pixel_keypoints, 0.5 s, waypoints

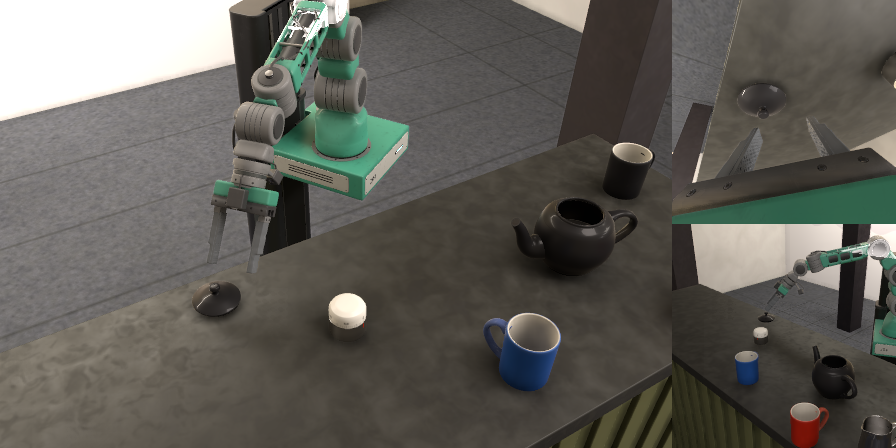R -192 70 1230, -20 98 3, 94 20 -27, 70. Camera 1899, -1 -78 -63

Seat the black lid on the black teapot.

R392475505357559505399577503
